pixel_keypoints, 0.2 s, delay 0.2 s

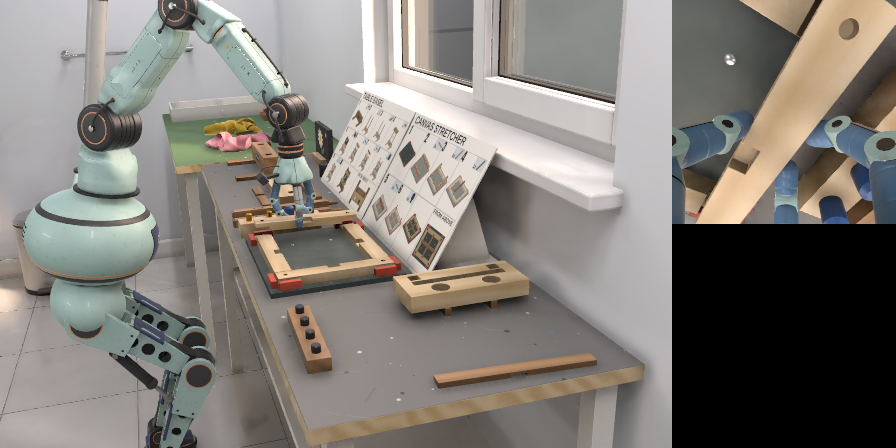R -94 -15 1711, 6 95 32, -25 -30 92, 36, tips 0 -33 147, 18 13 144, -19 13 144. Base. Camera 585, -5 -95 -32

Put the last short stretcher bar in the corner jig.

R453424505461501507458495499t500513496i501491498m500491498 B500500500
